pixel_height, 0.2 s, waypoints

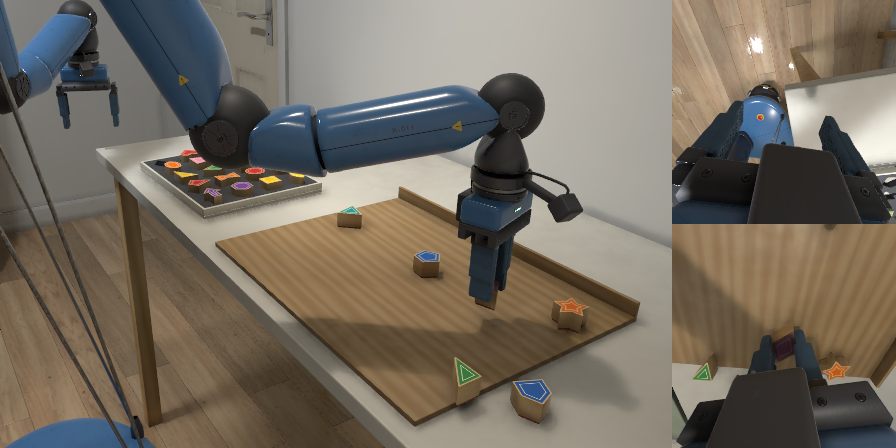R 197 396 715, 0 100 0, 63 0 78, 26. L -544 394 1436, 0 100 0, 97 0 23, 94. Base. Camera 462, 1 41 91, 100 -2 0

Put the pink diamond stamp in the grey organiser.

R467264080500501501497 L091120068500502500500 B500500500
